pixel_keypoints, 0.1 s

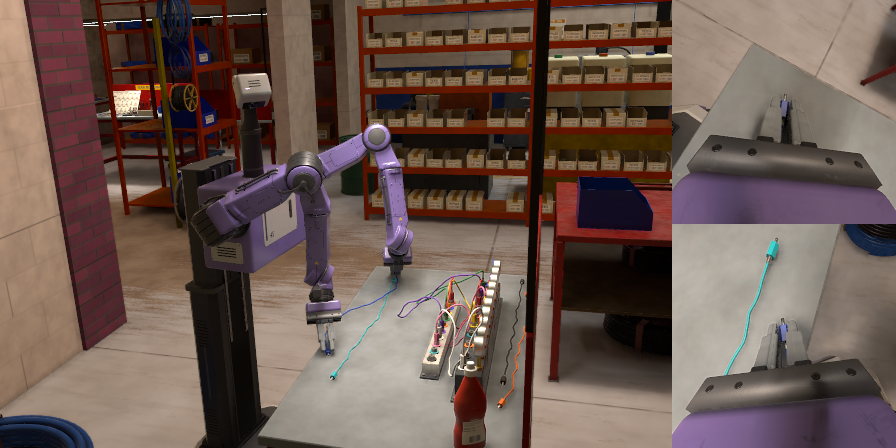R -23 333 1825, 12 91 -40, -99 8 -11, 13. L 209 161 2363, 2 54 84, 100 -5 2, 13. Base. Camera 859, -5 -96 -29

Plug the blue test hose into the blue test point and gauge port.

R487614498496678498488678499 L561538499562564498556564498 B500500500
